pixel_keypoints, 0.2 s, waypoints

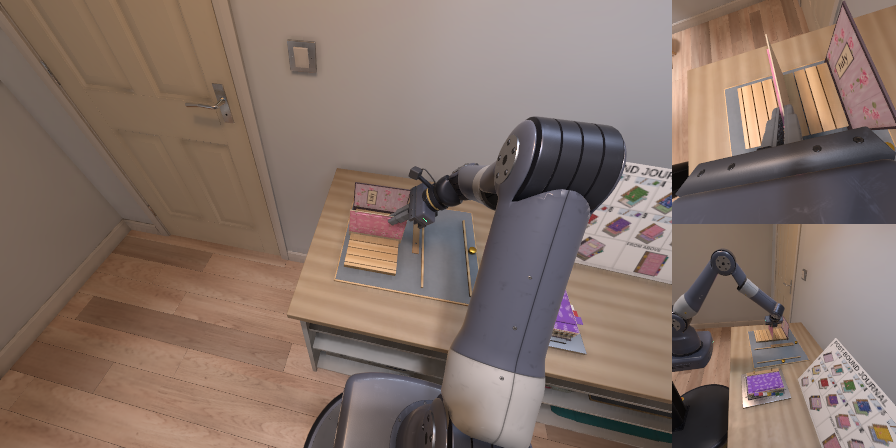R 162 -14 800, -63 37 68, 20 -77 60, 5. Base. Camera 731, 0 -64 -77

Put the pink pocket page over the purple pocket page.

R592462499556493501556486495 B500500500
